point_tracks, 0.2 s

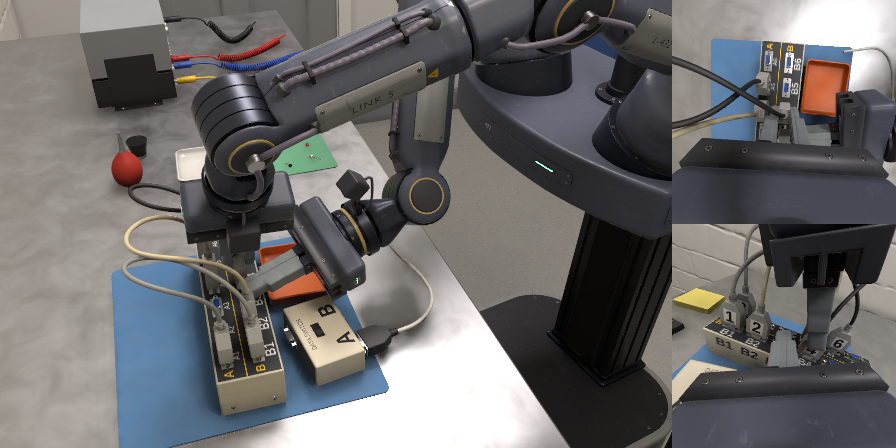R -96 72 752, -86 47 -20, -51 -74 44, 0. L -114 34 763, -13 54 83, 96 -14 24, 14. Camera 585, -1 -80 -60
0: (341.1, 236.6, 0.776)
1: (254.6, 293.4, 0.747)
2: (246.7, 279.7, 0.756)
10: (236.9, 192.5, 0.663)
11: (251.4, 250.6, 0.767)
12: (221.9, 255.0, 0.759)

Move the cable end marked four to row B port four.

0: (343.2, 245.5, 0.788)
1: (260.9, 306.1, 0.765)
2: (252.7, 292.7, 0.774)
10: (236.1, 192.9, 0.661)
11: (257.0, 249.5, 0.767)
12: (214.6, 255.9, 0.756)
